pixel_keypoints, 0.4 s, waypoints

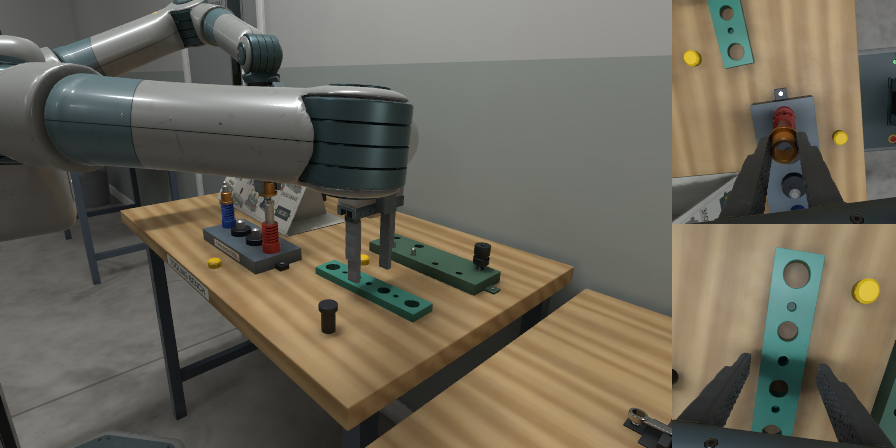R 66 86 818, 0 94 33, 74 -23 64, 76. L -145 -82 901, 0 94 33, -77 21 -60, 29. Base. Camera 399, 0 -94 -33

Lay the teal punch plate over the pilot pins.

R533499513514597513548574512 L428369506427455515436452496 B500500500
